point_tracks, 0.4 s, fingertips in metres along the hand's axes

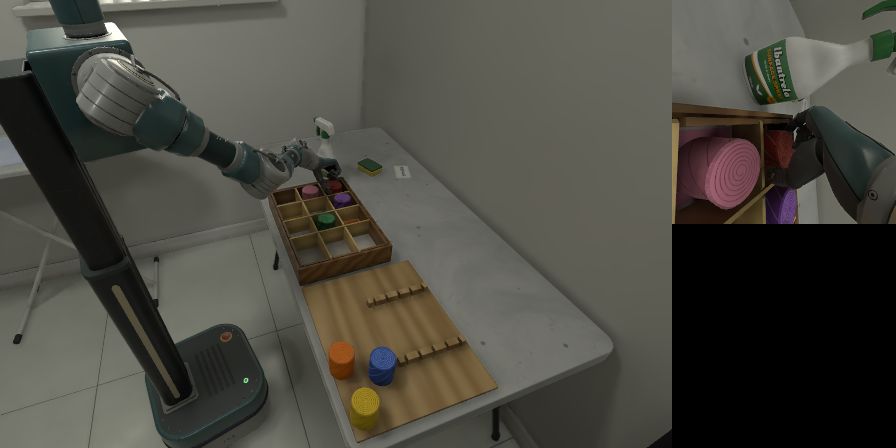R -11 -140 1346, 48 78 41, 37 -60 71, 38, tips 15 10 124, 15 84 125, 6 43 74, -10 40 66, -22 39 60. Base. Camera 815, 0 -78 -63
0: (315.8, 157.1, 1.297)
1: (329.0, 189.1, 1.325)
2: (334.9, 180.9, 1.366)
3 thumb: (0.015, 0.010, 0.124)
4 index: (0.015, 0.084, 0.125)
5 middle: (0.006, 0.043, 0.074)
6 ring: (-0.010, 0.040, 0.066)
7 little: (-0.022, 0.039, 0.060)
base: (0.000, 0.000, 0.000)

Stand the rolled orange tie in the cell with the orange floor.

0: (315.8, 148.6, 1.253)
1: (328.6, 182.3, 1.279)
2: (335.6, 174.1, 1.320)
4 index: (0.015, 0.083, 0.125)
7 little: (-0.021, 0.039, 0.060)
